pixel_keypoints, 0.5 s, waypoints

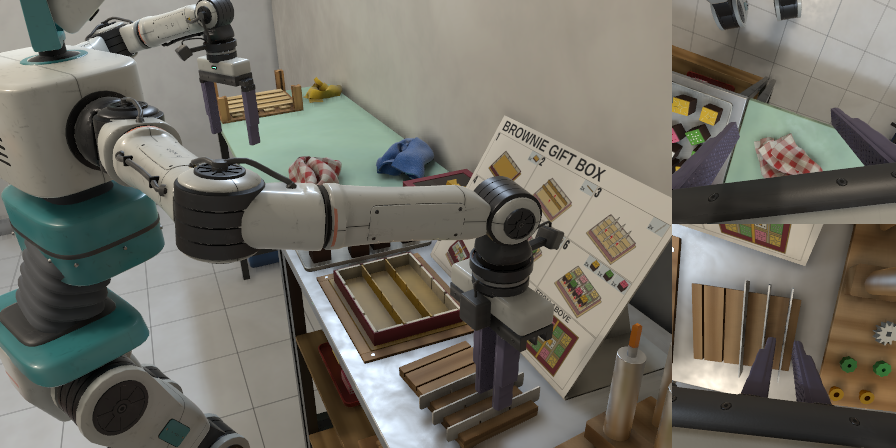R 202 213 763, 8 88 47, 43 39 -81, 23. L -227 -204 1333, 8 88 47, -72 -27 64, 128. Base. Camera 620, -8 -88 -47

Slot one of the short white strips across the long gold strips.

R662661521647755519668786520 L390284500 B500500500
